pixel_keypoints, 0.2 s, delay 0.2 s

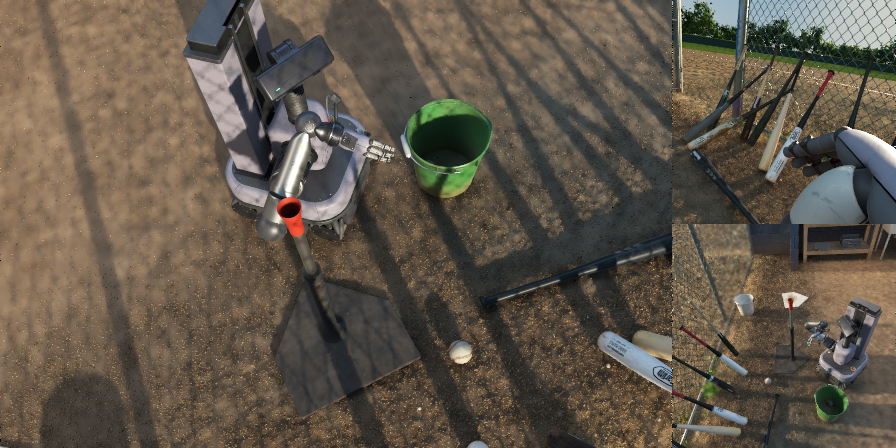R 117 -217 1680, 71 -1 71, 61 53 -59, 81, tips 12 -10 103, 18 89 104, 3 90 106, -11 90 102. Camera 2029, -10 -45 -89

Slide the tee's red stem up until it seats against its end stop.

R466395478503384459516409456t500513501i500487501m500488500r500487500
